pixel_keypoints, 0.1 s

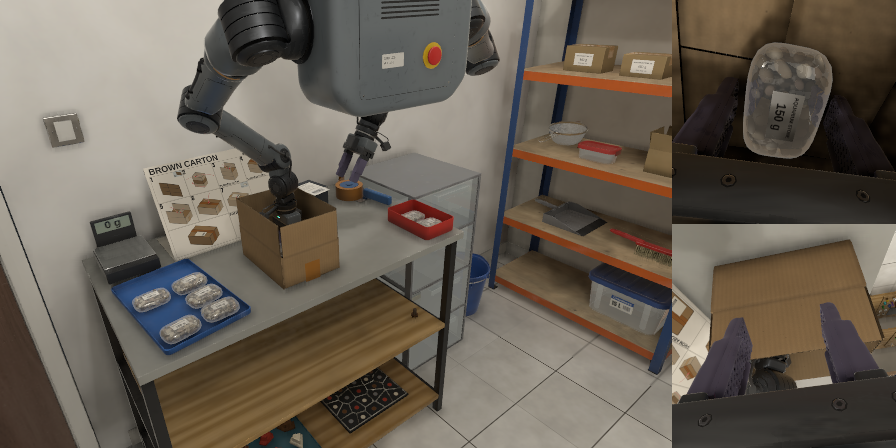R 35 -149 1406, -40 91 10, 59 34 -73, 57. L -146 69 1432, 4 90 44, -59 -34 73, 70. Base. Camera 714, -3 -90 -44

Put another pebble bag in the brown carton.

L449477498 B500500500
